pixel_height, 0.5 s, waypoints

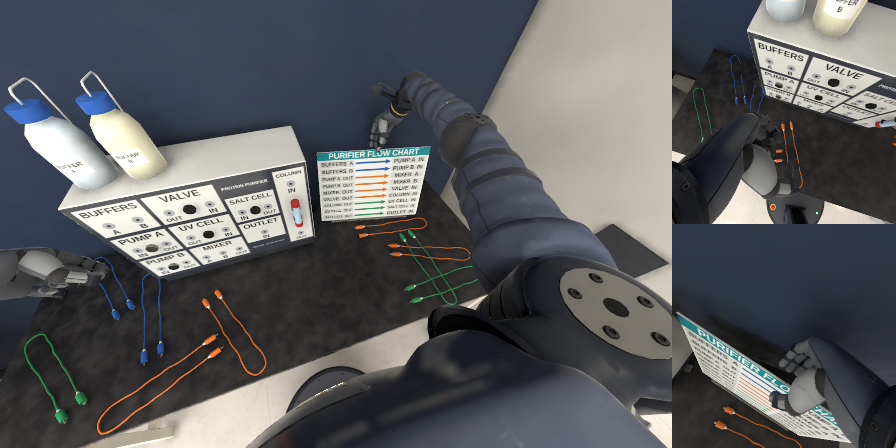R 142 453 719, -19 94 -30, -21 26 94, 40, tips 15 19 124, 21 75 125, 4 74 126, -13 75 121, -28 77 110. L -398 361 176, 66 74 13, 69 -52 -51, 21, tips 17 -21 107, 17 -71 108, 6 -43 74, -10 -40 66, -21 -39 60. Base. Head -28 51. Camera 763, 0 78 62, 100 0 0

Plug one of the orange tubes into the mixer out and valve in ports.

R375138334500500500501t500500500i500500500m500500500r500500500l500500500 L108273401500500500499t500500500i500500500m500500500r500500500l500500500 B500500500 E501500
